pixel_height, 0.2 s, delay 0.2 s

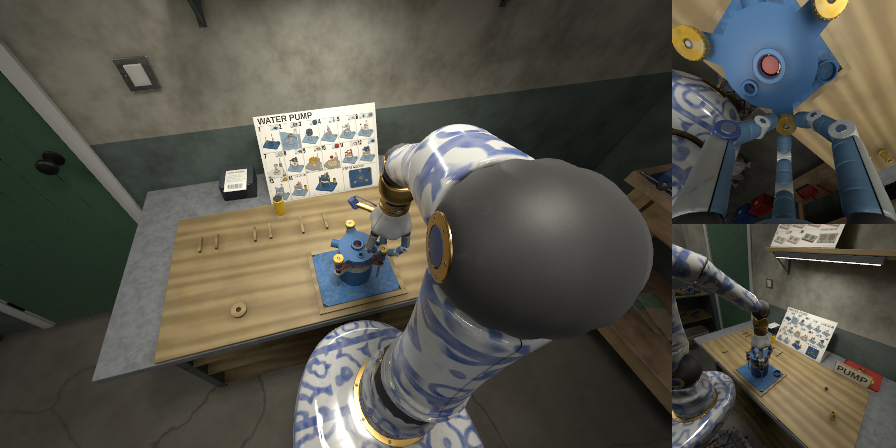R 117 535 369, 1 100 1, 87 -1 50, 19, tips 0 -16 146, 17 11 147, -14 8 146. Base. Camera 704, 0 77 64, 100 0 0

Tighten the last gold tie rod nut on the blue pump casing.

R382247169501605500485t500512494i484489491m515492492 B500500500
